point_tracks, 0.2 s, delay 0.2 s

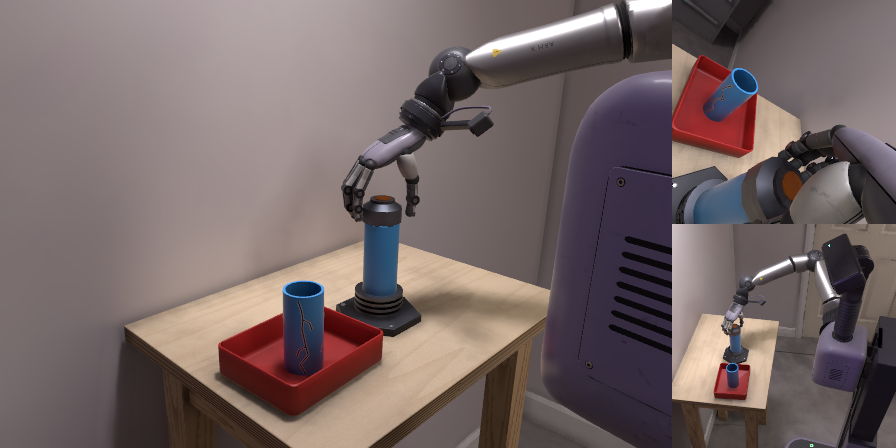R 65 -18 763, -1 95 31, -97 7 -24, 61, tips 14 3 105, 18 77 105, 3 77 106, -11 74 103. Base. Camera 380, 1 -95 -31
0: (386.3, 119.5, 0.726)
1: (411.4, 207.4, 0.773)
2: (354.2, 211.5, 0.753)
3: (0.014, 0.003, 0.105)
4: (0.018, 0.077, 0.105)
5: (0.003, 0.077, 0.106)
6: (-0.011, 0.074, 0.103)
base: (0.000, 0.000, 0.000)

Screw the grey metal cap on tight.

0: (387.5, 119.4, 0.728)
1: (392.5, 201.4, 0.802)
2: (375.0, 217.6, 0.729)
3: (0.013, 0.002, 0.105)
4: (0.018, 0.076, 0.105)
5: (0.003, 0.077, 0.105)
6: (-0.011, 0.077, 0.102)
